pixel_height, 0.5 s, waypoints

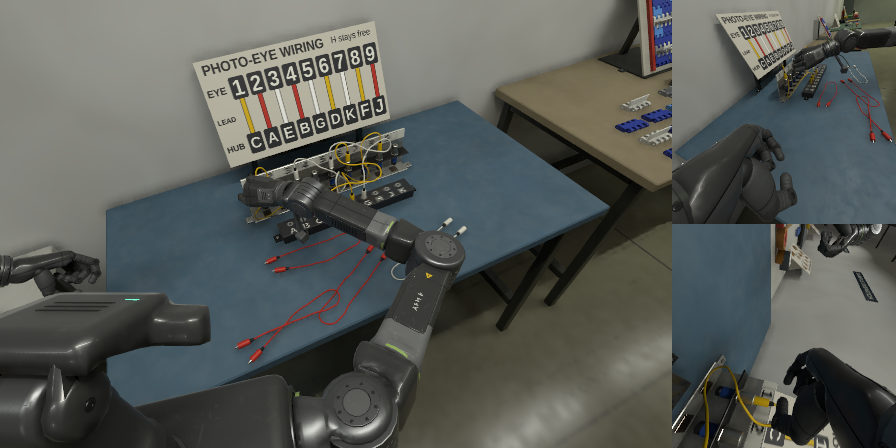R -244 633 706, -25 47 85, -97 -11 -23, 9, tips 16 30 106, 18 64 108, 7 43 70, -10 41 62, -22 40 55. L -562 622 403, 43 88 -18, -39 0 -92, 8, tips 17 -30 106, 18 -64 108, 6 -43 74, -10 -40 66, -21 -40 59. Base. Camera 785, -4 74 67, 100 6 0

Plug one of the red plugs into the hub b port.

R263206145451528518499t500500500i500500500m499500504r500500504l501500503 L089289162500500500501t499501501i500499500m500500500r500499499l500500500 B500500500
